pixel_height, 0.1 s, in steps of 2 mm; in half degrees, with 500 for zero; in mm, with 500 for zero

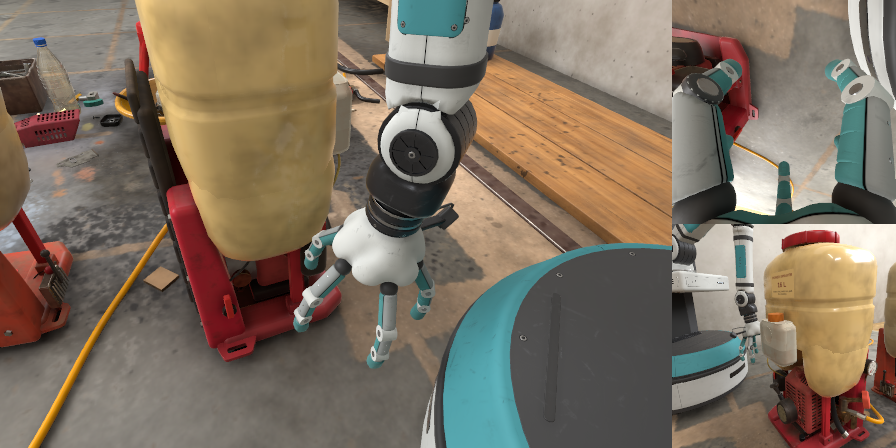R 38 405 343, -18 98 10, -38 2 -92, 146, tips 0 -82 146, 77 -25 147, 47 65 147, -47 65 147, -77 -25 147. Camera 621, 2 63 77, 100 -3 0

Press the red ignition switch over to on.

R322323095501501512501t500500500i501500500m500501500r500501500l499500500
